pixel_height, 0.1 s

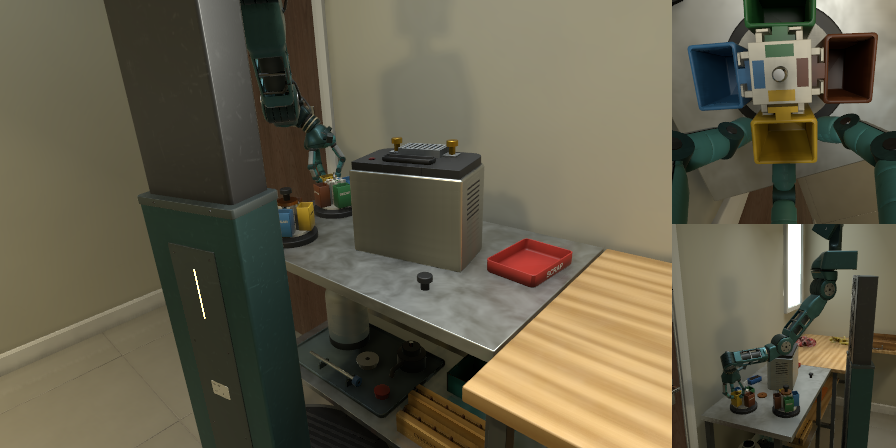R -61 376 1379, 11 99 -13, -99 12 9, 36, tips 0 -32 152, 29 17 153, -11 6 149. Base. Camera 470, -3 36 93, 100 9 0

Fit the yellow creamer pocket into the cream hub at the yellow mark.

R326179086500500500485t500511497i487488494m503500499 B500500500
